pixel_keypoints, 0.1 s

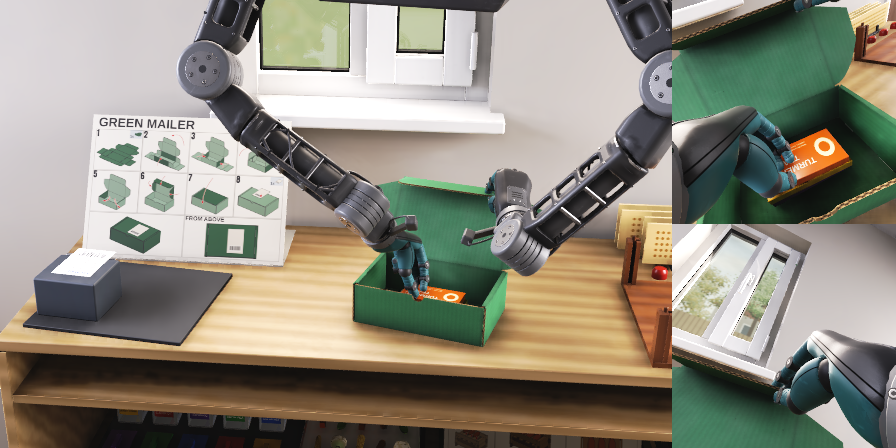R 287 -55 1836, -9 6 99, 19 -98 8, 0, tips 15 40 124, 23 51 126, 6 55 126, -10 43 56. L 147 116 1833, 25 93 27, -38 36 -85, 9, tips 15 -32 124, 23 -57 124, 6 -54 121, -10 -40 60. Base. Camera 867, 1 -92 -38

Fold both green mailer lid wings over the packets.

R672453505655470505657454505t506537479i495479490m499480489r500500499 L563504502577599504581593500t501494498i500499501m500495504r500500498 B500500500
